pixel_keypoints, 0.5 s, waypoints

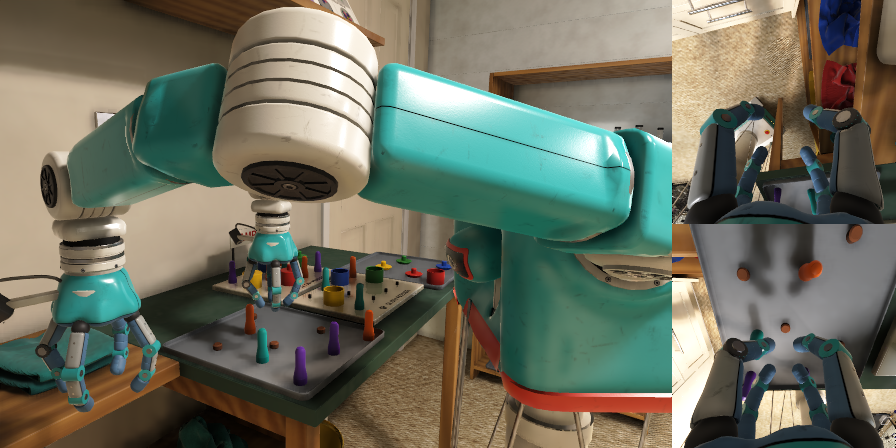R -111 136 798, -1 98 18, 97 -3 24, 31, tips 0 -22 123, 23 0 123, 0 23 123, -23 0 123. L -255 171 488, -2 99 16, -100 -1 -6, 60, tips 0 37 123, 37 0 123, 0 -37 123, -37 0 123. Base. Camera 363, 1 -99 -16

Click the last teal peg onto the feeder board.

R425533446409637444442634447t500501499i500500500m500501500r500500500 L260573500228733500306731500t500501500i501500500m500500500r500500500 B500500500
